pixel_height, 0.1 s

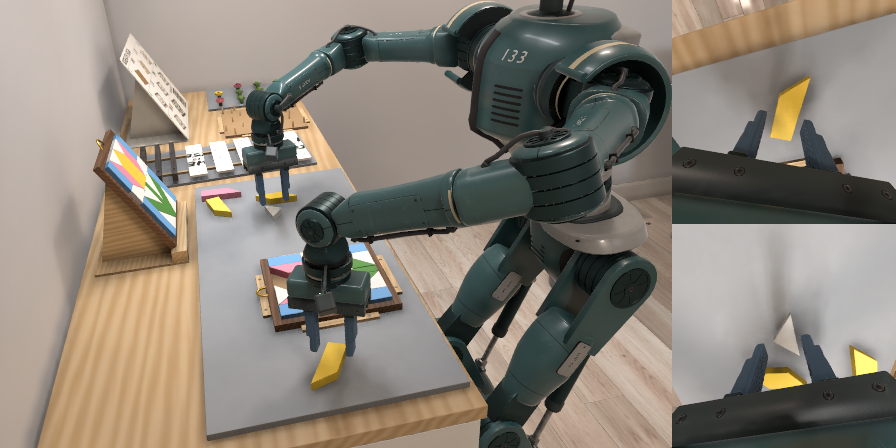R -171 588 1248, 0 100 -1, -92 -1 -40, 43. L -38 588 727, -1 100 0, -97 -1 25, 43. Base. Camera 645, -3 47 88, 100 6 0

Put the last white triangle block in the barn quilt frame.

R273200048501500499500 L332343058 B500500500
